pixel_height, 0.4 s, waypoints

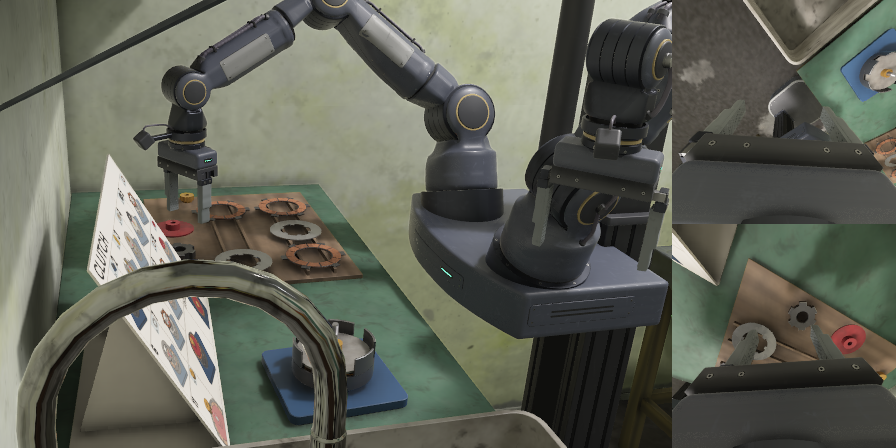R -242 495 1287, 0 100 -1, -77 0 64, 76. L 318 331 813, 0 100 0, -88 0 48, 110. Base. Camera 611, 2 37 93, 100 -6 0

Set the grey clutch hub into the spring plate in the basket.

R178223075501497501500 L589245280500500500500
